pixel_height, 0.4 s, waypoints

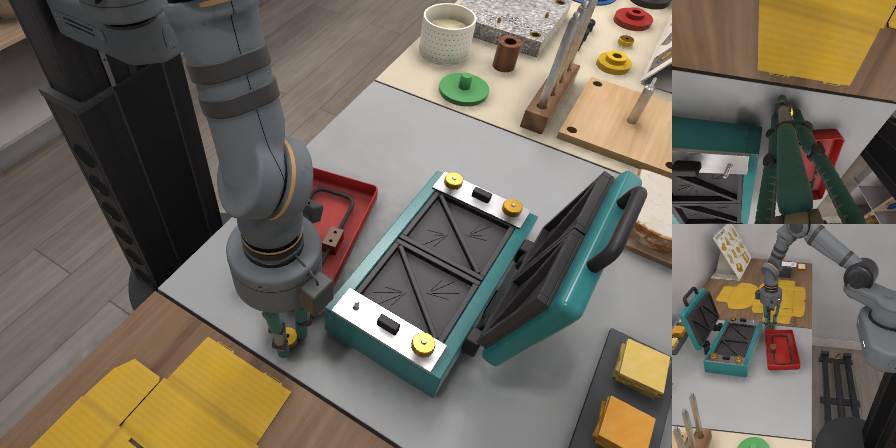R -62 629 335, 0 100 0, -94 0 -34, 25. Base. Camera 647, 1 77 64, 100 -1 0

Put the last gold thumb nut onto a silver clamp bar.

R285327037500477500491
